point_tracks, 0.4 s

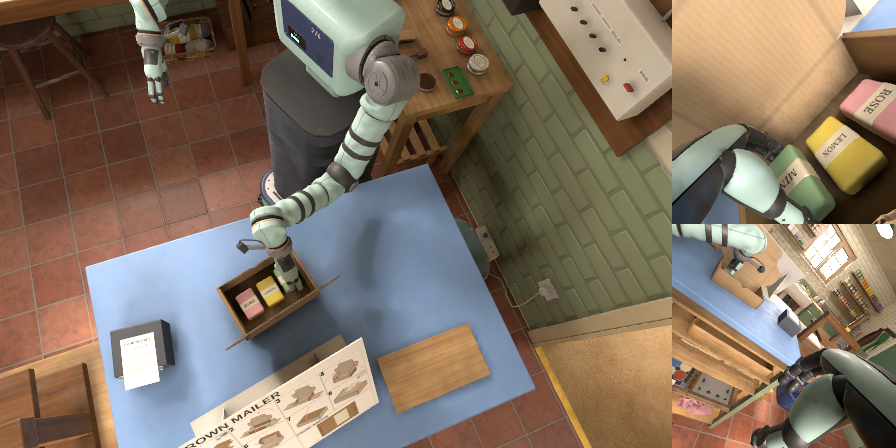R -462 -354 1161, -9 50 86, -2 86 -51, 52, tips 13 7 105, 18 72 106, 3 72 105. L -127 143 1144, -8 34 94, -56 -79 24, 70, tips 13 6 105, 18 -76 105, 3 -76 105. Base. Camera 2031, 8 -35 -93
0: (149.3, 52.8, 1.058)
1: (164.8, 81.2, 1.179)
2: (158.9, 100.3, 1.142)
3: (0.013, 0.007, 0.105)
4: (0.018, 0.072, 0.106)
5: (0.003, 0.072, 0.105)
10: (285.3, 265.7, 1.032)
11: (277.7, 263.3, 1.155)
12: (295.9, 291.3, 1.133)
13: (0.013, 0.006, 0.105)
14: (0.018, -0.076, 0.105)
15: (0.003, -0.076, 0.105)
base: (0.000, 0.000, 0.000)

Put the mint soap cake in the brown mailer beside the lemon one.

0: (149.2, 52.9, 1.058)
1: (164.7, 81.2, 1.179)
2: (158.7, 100.4, 1.142)
4: (0.018, 0.071, 0.106)
10: (286.2, 268.2, 1.052)
11: (279.8, 267.7, 1.173)
12: (294.8, 290.9, 1.155)
13: (0.012, -0.011, 0.107)
14: (0.018, -0.064, 0.105)
15: (0.003, -0.069, 0.105)
